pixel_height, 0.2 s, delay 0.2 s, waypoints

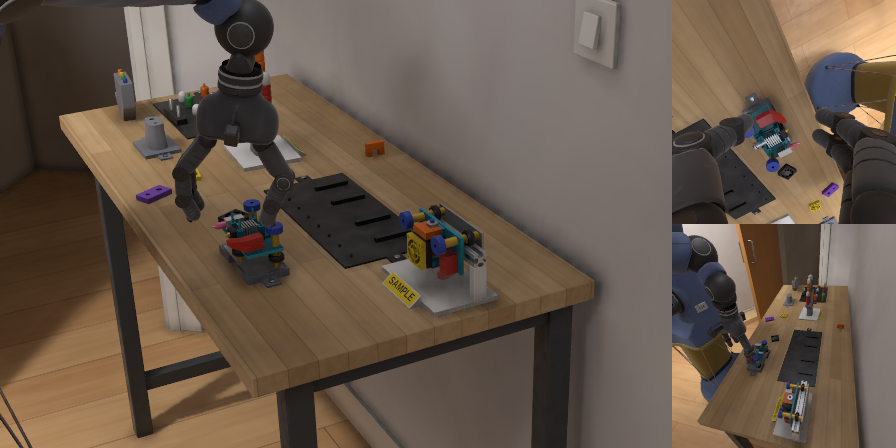R -180 641 1436, -16 99 4, -98 -16 9, 81, tips 0 -52 177, 15 51 178, -15 51 178. Base. Camera 759, -2 42 91, 100 5 0

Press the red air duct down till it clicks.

R215211116501449483501t500499500i500501500m500501500 B500500500
